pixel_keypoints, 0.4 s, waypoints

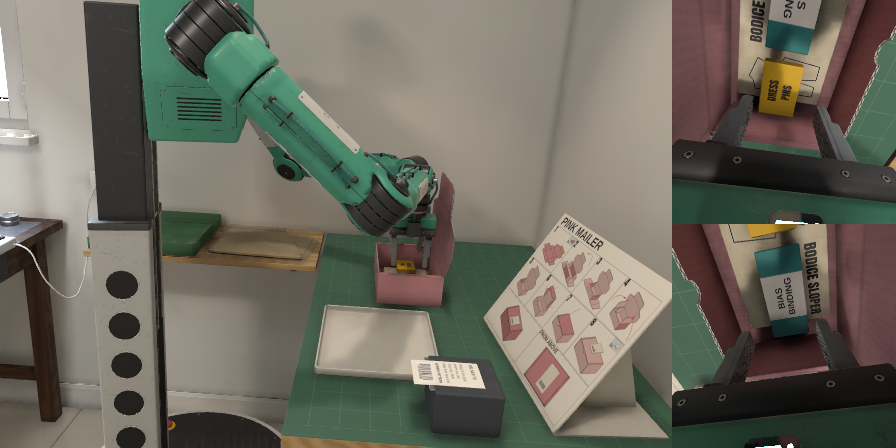R 182 93 1416, -5 96 29, 100 6 -3, 66. L 187 59 1539, -5 96 28, -100 -6 3, 64. Base. Camera 577, 5 -96 -29

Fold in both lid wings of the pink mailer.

R576475497554543497589547497 L573458497552521497584525497 B500500500
